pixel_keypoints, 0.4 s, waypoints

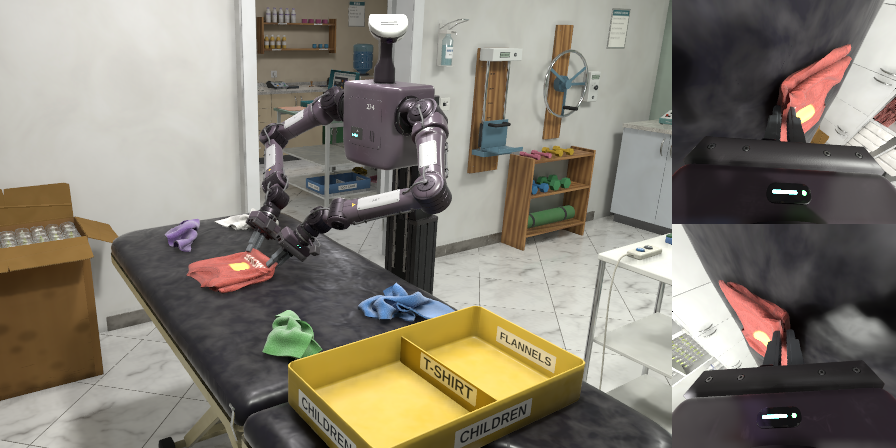R -278 86 1992, -37 84 -40, 61 54 58, 7. L -198 126 1874, -73 66 15, -61 -54 -59, 8. Base. Camera 1576, 2 -95 -31

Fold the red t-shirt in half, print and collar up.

R434484504414523501425536509 L470514500436546496447558505
